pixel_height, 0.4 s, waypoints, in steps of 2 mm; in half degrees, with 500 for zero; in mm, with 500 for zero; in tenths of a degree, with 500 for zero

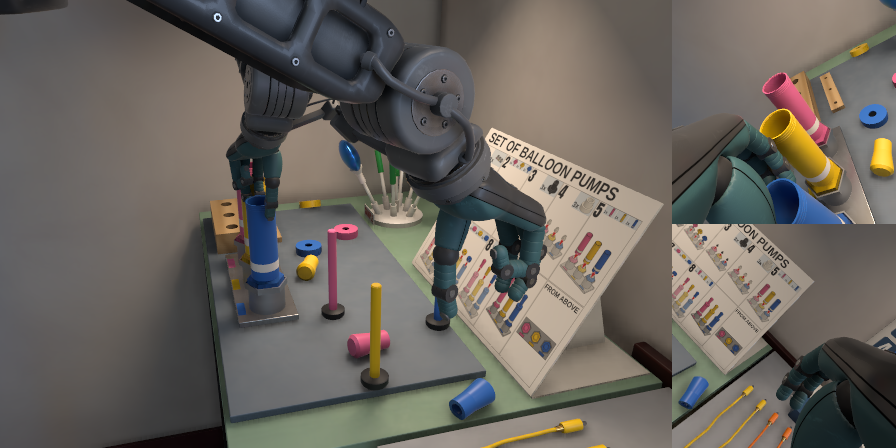R 131 270 478, 1 100 -1, 86 0 51, 59, tips 15 10 124, 24 84 125, 6 84 125, -10 40 66. L -118 322 851, 0 100 0, 51 0 -86, 38, tips 14 -18 124, 24 -70 125, 6 -72 125, -11 -43 56. Base. Camera 1285, 0 38 92, 100 1 0

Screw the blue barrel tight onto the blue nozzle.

R480293507500500500501t500500500r500500500 L261204482500489499505t500504500i500496500m500497500r500500500 B500500500
